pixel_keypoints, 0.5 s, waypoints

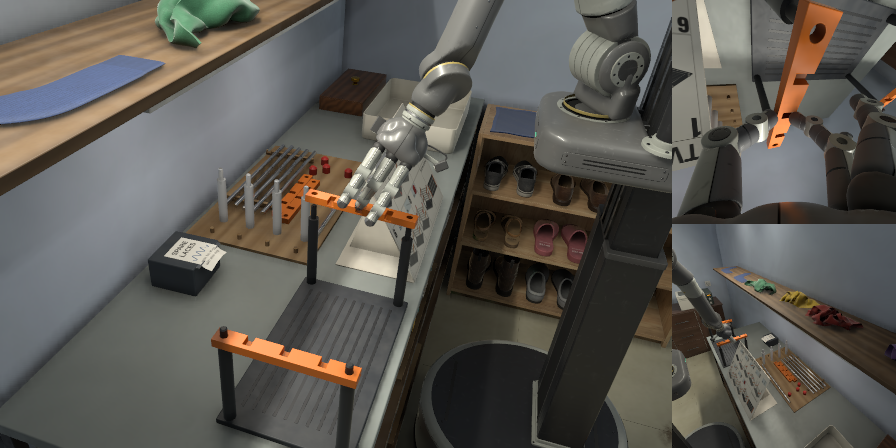R 55 -51 1137, -53 80 26, -14 22 -96, 14, tips 0 -21 175, 30 94 176, 0 17 177, -30 95 176. Base. Camera 820, 5 -84 -54

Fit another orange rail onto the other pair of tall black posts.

R558388505527463498526466510t500508497i500501500m500480490r500501500 B500500500
